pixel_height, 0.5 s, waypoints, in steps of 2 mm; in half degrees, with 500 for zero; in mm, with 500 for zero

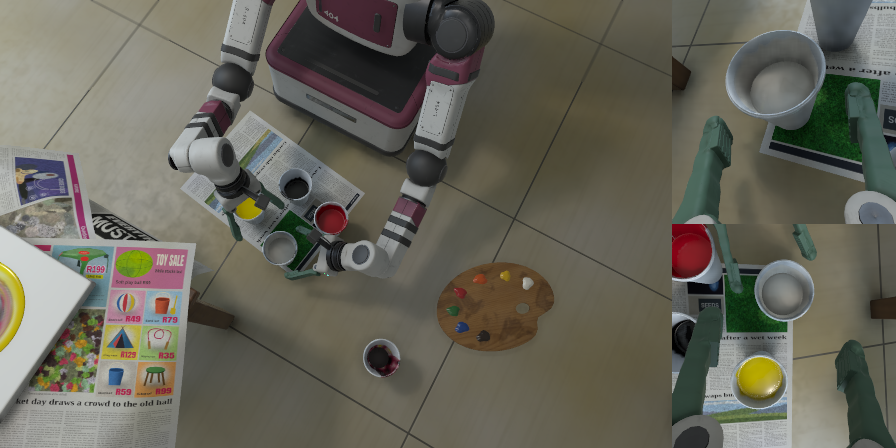R -180 1047 290, 26 91 -33, -78 0 -63, 100. L -102 1162 236, -78 60 18, 22 0 98, 100. Camera 1245, -1 97 26, 100 1 0

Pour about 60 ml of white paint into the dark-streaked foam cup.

R257218099500500500500 L279251021500500500500
